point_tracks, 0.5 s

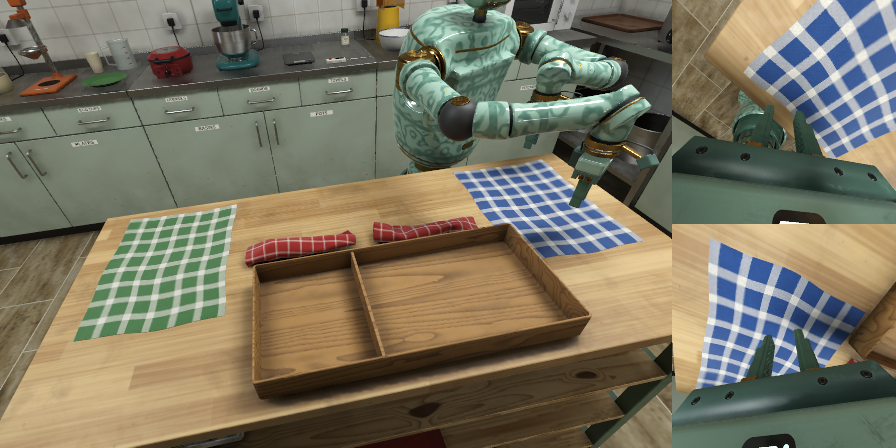R 559 -60 815, 7 76 64, -70 49 -52, 29. L 589 -247 1068, 6 77 64, -71 48 -52, 28. Base. Camera 606, -6 -77 -63
0: (599.2, 150.3, 0.738)
1: (581.3, 192.2, 0.827)
2: (574.0, 201.8, 0.802)
10: (542.5, 102.0, 0.991)
11: (526.4, 144.0, 1.056)
12: (533.1, 138.2, 1.081)
base: (0.000, 0.000, 0.000)

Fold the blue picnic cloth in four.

0: (606.6, 168.6, 0.729)
1: (591.1, 210.7, 0.813)
2: (577.6, 217.3, 0.799)
10: (527.3, 108.7, 1.003)
11: (509.8, 148.9, 1.072)
12: (521.5, 144.9, 1.087)
